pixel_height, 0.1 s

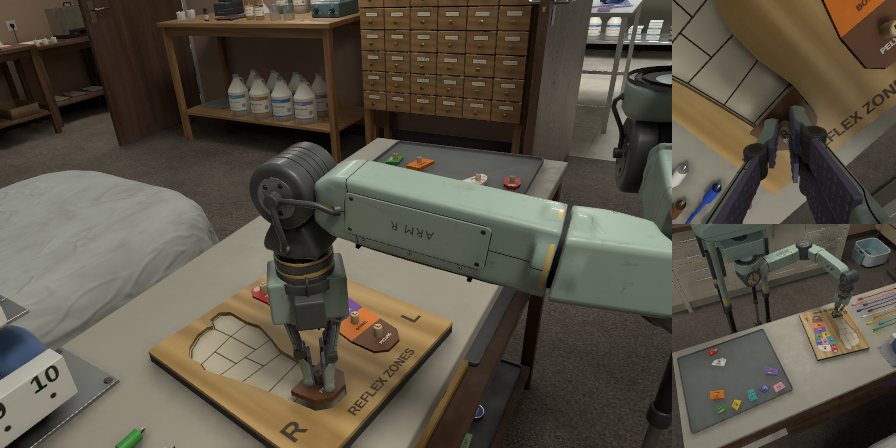R -54 444 456, 0 100 0, 99 0 11, 10. Base. Camera 503, -3 47 88, 100 7 0

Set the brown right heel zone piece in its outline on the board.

R317374050500500500490 B500500500
